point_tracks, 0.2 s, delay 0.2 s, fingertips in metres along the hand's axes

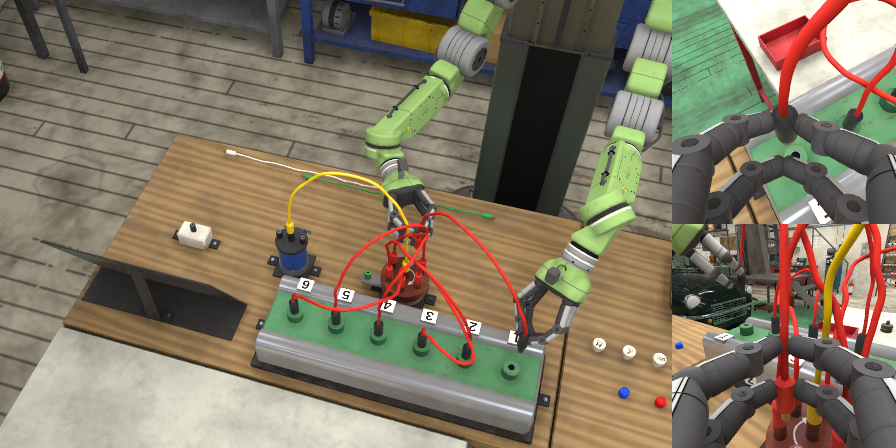R 169 19 1568, 25 80 -55, -97 20 -16, 2, tips 19 -8 145, 18 10 146, -18 12 145, -18 -12 145. L 351 198 1375, -47 85 23, -67 -51 54, 10, tips 18 13 144, 18 -13 145, -18 -4 145, -18 4 145. Base. Camera 2252, -2 -61 -79
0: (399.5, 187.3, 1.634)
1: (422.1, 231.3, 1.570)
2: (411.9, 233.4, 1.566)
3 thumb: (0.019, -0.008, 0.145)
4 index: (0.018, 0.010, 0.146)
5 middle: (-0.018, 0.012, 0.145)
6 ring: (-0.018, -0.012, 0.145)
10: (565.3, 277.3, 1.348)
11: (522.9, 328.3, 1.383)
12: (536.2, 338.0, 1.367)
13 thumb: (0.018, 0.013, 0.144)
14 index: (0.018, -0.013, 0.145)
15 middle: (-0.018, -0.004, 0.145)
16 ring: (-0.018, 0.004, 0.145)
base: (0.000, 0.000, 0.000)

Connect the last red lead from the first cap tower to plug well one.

0: (401.0, 187.1, 1.645)
1: (421.7, 229.3, 1.574)
2: (412.4, 231.2, 1.572)
3 thumb: (0.019, 0.019, 0.127)
4 index: (0.018, -0.031, 0.115)
5 middle: (-0.018, -0.031, 0.115)
6 ring: (-0.018, 0.030, 0.115)
10: (558.5, 291.7, 1.382)
11: (518.8, 342.6, 1.412)
12: (527.6, 349.1, 1.401)
13 thumb: (0.018, -0.022, 0.121)
14 index: (0.023, 0.037, 0.103)
15 middle: (-0.018, 0.042, 0.101)
16 ring: (-0.018, -0.042, 0.101)
